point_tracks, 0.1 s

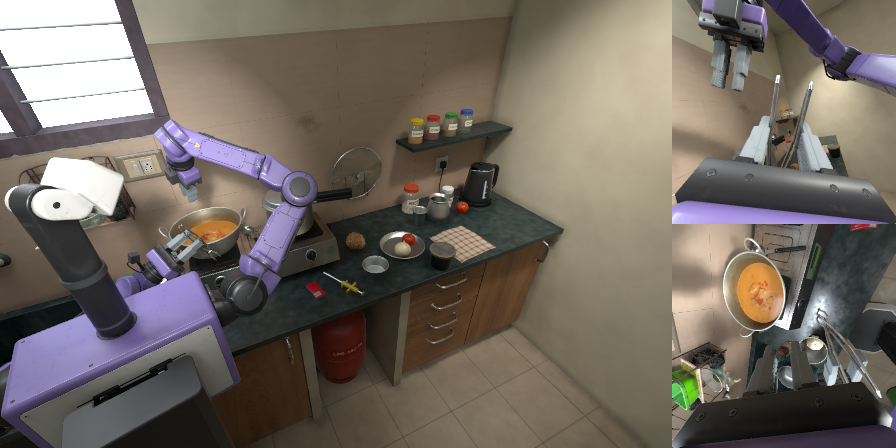R -444 -90 978, -18 60 78, 72 62 -32, 22. L -424 44 952, 69 -67 25, 72 62 -32, 39. Base. Camera 974, -5 -83 -55
0: (181.3, 163.6, 0.885)
1: (184.9, 189.1, 0.985)
2: (192.8, 197.3, 0.971)
10: (157.8, 266.8, 0.922)
11: (197.5, 244.4, 0.943)
12: (185.9, 231.7, 0.962)
base: (0.000, 0.000, 0.000)

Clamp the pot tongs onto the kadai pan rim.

0: (180.8, 163.7, 0.888)
1: (184.5, 189.2, 0.988)
2: (192.4, 197.3, 0.974)
10: (157.7, 266.6, 0.924)
11: (196.3, 243.1, 0.946)
12: (186.6, 232.5, 0.962)
